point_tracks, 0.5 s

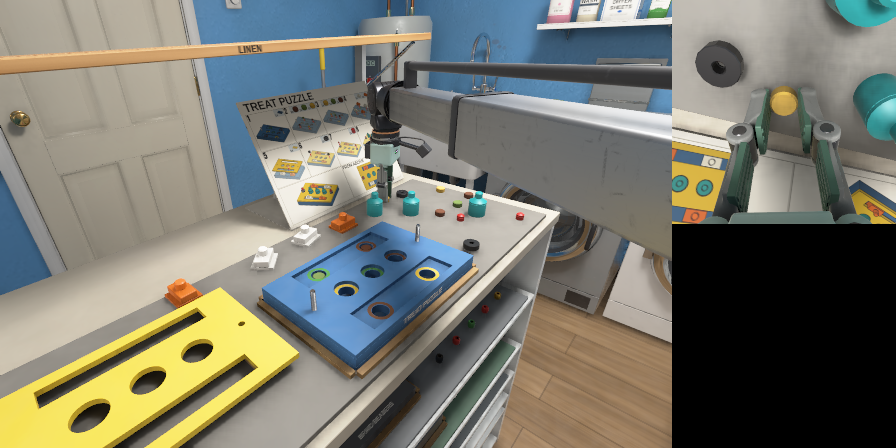R 121 -75 906, 5 89 46, -42 44 -79, 21. Camera 387, -4 -89 -46
0: (384.5, 145.4, 0.851)
1: (386.4, 189.9, 0.922)
2: (381.2, 196.0, 0.890)

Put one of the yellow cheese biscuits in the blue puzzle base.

0: (388.0, 122.6, 0.793)
1: (390.2, 172.0, 0.864)
2: (383.8, 177.7, 0.833)
